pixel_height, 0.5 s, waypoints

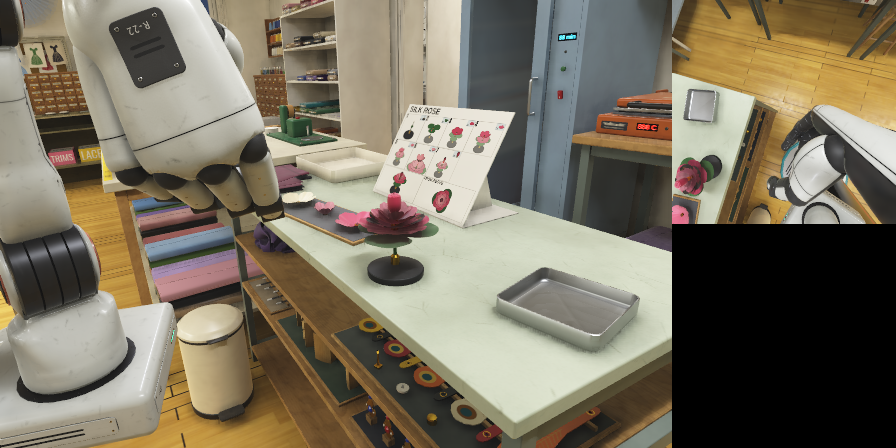R -81 89 414, 7 61 79, 30 74 -60, 34, tips 22 28 176, 22 105 178, 9 61 105, -14 57 93, -30 55 84. Base. Camera 398, -2 34 94, 100 6 0

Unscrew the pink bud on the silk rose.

R367171267473507555495t499502500i500497500m500500501r500500501l500501500 B500500500
